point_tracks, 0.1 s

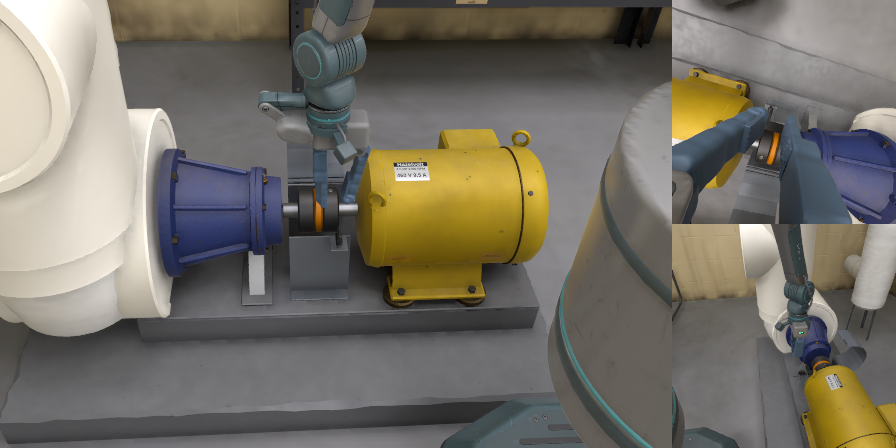R -15 -45 1082, -2 76 65, -100 2 -6, 22. Camera 1095, 3 -75 -66
0: (327.0, 131.5, 1.004)
1: (338.9, 194.8, 1.083)
2: (312.5, 195.3, 1.081)

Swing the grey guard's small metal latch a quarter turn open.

0: (333.1, 147.4, 1.043)
1: (344.1, 207.0, 1.123)
2: (318.6, 207.5, 1.120)
